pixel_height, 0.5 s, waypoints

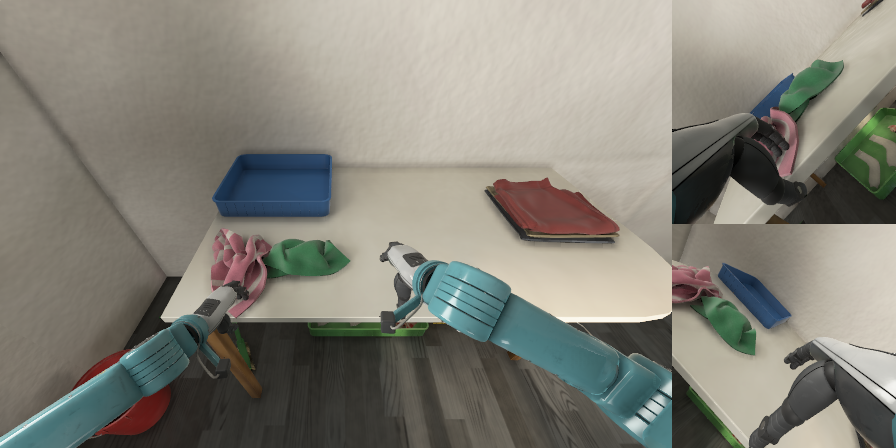R 115 425 294, -3 98 20, -14 -20 97, 96, tips 15 -12 123, 21 106 124, 5 107 126. L -232 554 306, 5 94 34, -13 35 -93, 53, tips 15 -13 124, 21 -81 125, 4 -81 125. Base. Head 0 42. Camera 559, 0 67 74, 100 0 0

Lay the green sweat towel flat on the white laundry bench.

R392282134t500500500i500500500m500500500 L235313007500500500488t500492499i500507499m500506500
